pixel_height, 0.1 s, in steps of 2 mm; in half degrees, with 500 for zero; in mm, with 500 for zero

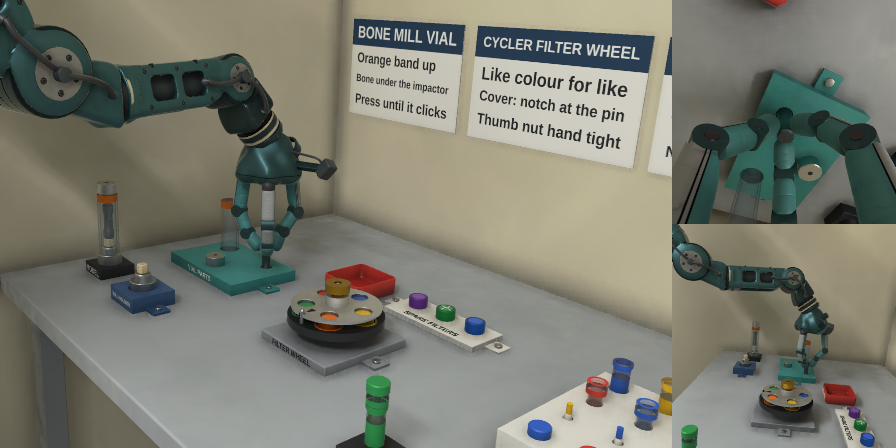R -85 325 1000, 0 100 0, -82 0 -58, 13, tips 0 -13 153, 13 8 153, -13 8 153. Camera 1230, 1 28 96, 100 -5 0

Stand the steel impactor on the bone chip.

R266240453500500500487t500502499i497497500m503497500
